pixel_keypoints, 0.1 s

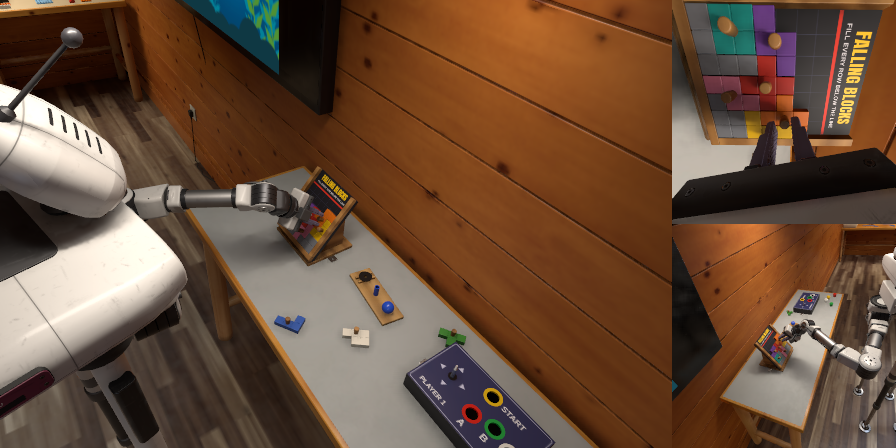R -57 -17 1329, 58 23 78, 44 -90 -6, 20. Base. Camera 1006, 8 -75 -66

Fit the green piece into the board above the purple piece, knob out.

R455475468476505472485482471 B500500500
